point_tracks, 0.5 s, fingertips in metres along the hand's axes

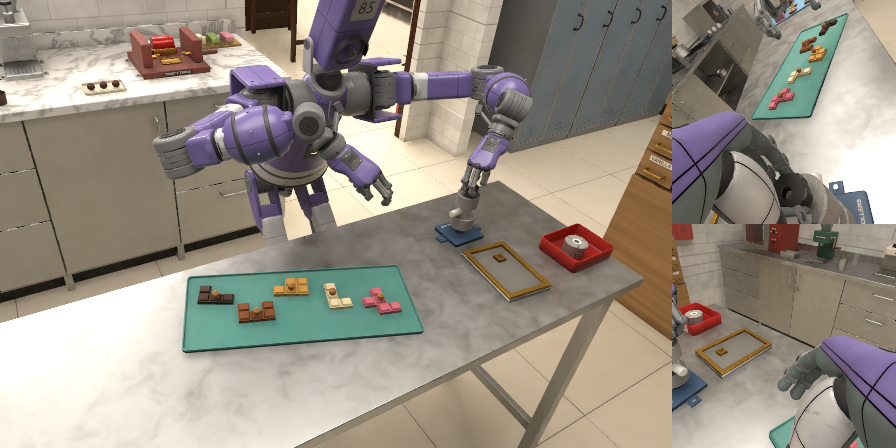R 79 -75 1196, 24 53 82, 75 43 -50, 70, tips 15 4 124, 24 89 126, 7 89 125, -10 40 66. L 348 -93 1344, -8 81 58, 59 -43 69, 26, tips 24 -26 124, 23 -70 125, 4 -64 124, -10 -43 56. Base. Camera 833, 8 -81 -58
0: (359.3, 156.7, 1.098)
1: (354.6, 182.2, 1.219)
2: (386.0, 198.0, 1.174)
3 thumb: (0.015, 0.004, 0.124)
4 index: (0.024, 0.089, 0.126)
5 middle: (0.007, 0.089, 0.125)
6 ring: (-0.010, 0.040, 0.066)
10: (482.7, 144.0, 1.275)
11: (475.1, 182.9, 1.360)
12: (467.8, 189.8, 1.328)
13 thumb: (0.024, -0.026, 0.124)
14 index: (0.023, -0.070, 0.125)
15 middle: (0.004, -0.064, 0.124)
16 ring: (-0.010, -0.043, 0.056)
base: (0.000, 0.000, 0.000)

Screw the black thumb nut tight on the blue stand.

0: (358.9, 156.4, 1.099)
1: (354.3, 182.0, 1.219)
2: (385.5, 197.7, 1.174)
6 ring: (-0.010, 0.040, 0.065)
10: (481.2, 143.6, 1.276)
11: (474.1, 182.3, 1.362)
12: (466.0, 189.3, 1.330)
13 thumb: (0.024, -0.025, 0.124)
14 index: (0.025, -0.071, 0.125)
15 middle: (0.005, -0.065, 0.124)
16 ring: (-0.010, -0.042, 0.056)
